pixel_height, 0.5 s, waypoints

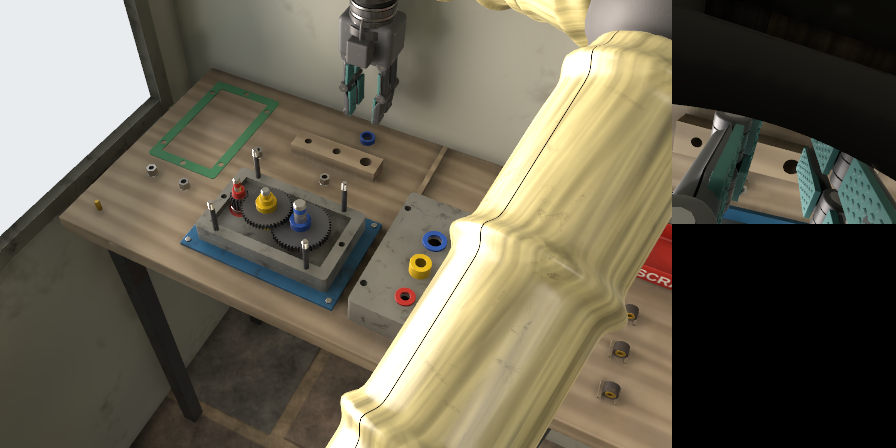R 52 621 748, 0 100 -1, 89 -1 -45, 34. Camera 707, 0 77 63, 100 0 0

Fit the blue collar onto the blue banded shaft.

R367128024501500500500
